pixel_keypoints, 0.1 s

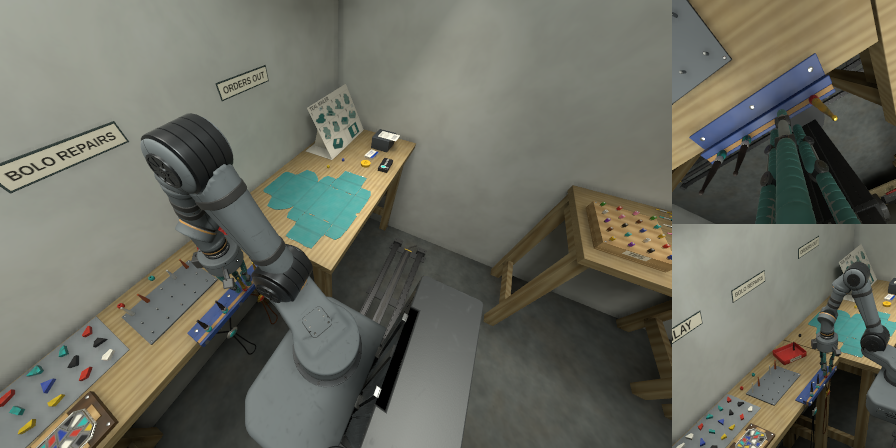R -309 195 741, 1 65 76, 34 -71 61, 28. Base. Camera 1598, 0 -66 -75

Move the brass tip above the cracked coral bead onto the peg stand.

R392559500404591512407583489 B500500500
